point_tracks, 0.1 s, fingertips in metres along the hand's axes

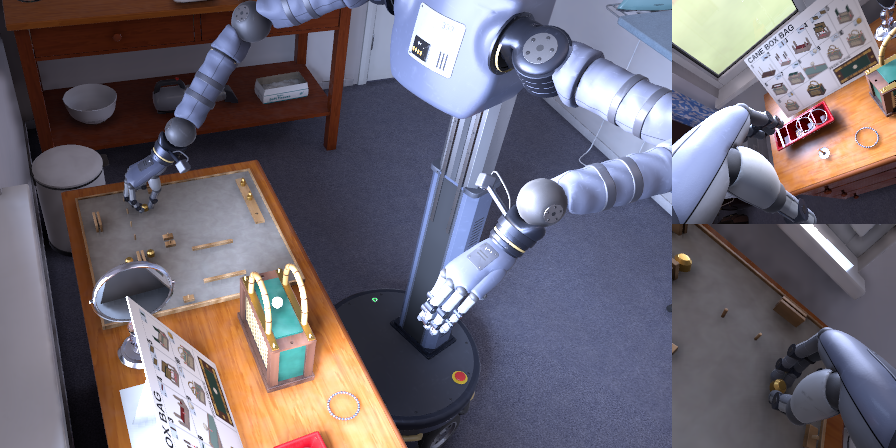R -481 -48 1760, -9 74 67, -92 19 -34, 9, tips 15 34 124, 24 58 125, 6 58 125, -10 41 61, -21 40 55. L 193 133 1140, -9 74 66, 86 -28 43, 96, tips 15 12 123, 21 -106 124, 4 -106 125, -13 -107 122, -28 -104 102. Base. Camera 1202, 9 -74 -67
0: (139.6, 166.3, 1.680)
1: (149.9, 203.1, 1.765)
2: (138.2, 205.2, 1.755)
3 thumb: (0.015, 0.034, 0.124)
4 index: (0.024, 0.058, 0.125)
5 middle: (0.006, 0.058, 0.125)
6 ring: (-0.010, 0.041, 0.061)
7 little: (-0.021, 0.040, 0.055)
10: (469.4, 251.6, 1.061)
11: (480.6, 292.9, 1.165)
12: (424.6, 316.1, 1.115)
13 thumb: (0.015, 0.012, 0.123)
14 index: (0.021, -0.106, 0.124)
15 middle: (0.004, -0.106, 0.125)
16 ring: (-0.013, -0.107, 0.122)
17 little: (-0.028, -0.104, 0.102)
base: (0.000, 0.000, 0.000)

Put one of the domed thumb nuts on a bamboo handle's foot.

0: (139.2, 163.1, 1.673)
1: (147.7, 200.4, 1.757)
2: (139.6, 201.9, 1.750)
3 thumb: (0.016, 0.044, 0.121)
4 index: (0.023, 0.054, 0.124)
5 middle: (0.006, 0.053, 0.123)
6 ring: (-0.010, 0.042, 0.058)
7 little: (-0.021, 0.040, 0.053)
10: (469.2, 251.7, 1.061)
11: (480.5, 293.0, 1.165)
12: (424.5, 316.2, 1.115)
